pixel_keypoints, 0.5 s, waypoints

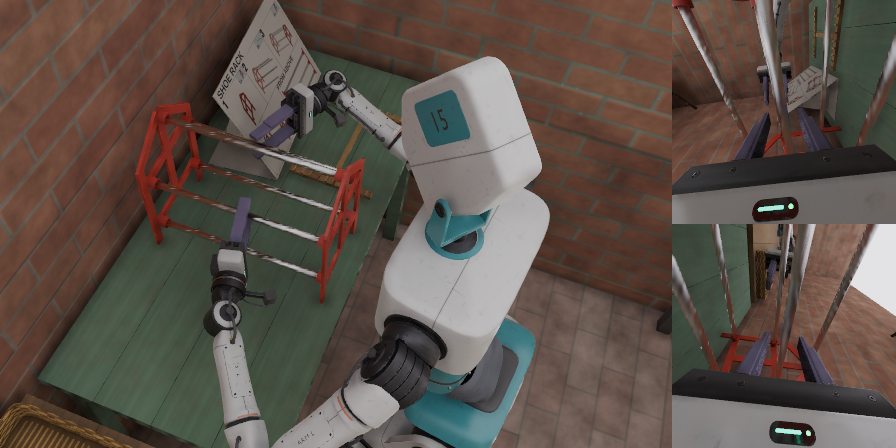R -179 -181 1553, -66 60 -45, 5 -56 -83, 52. L -195 -26 1475, 10 -82 57, -4 57 82, 52. Base. Camera 1424, 5 -57 -82

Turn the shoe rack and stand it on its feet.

R467326510433382510431351511 L396571487407513488405485487 B500500500
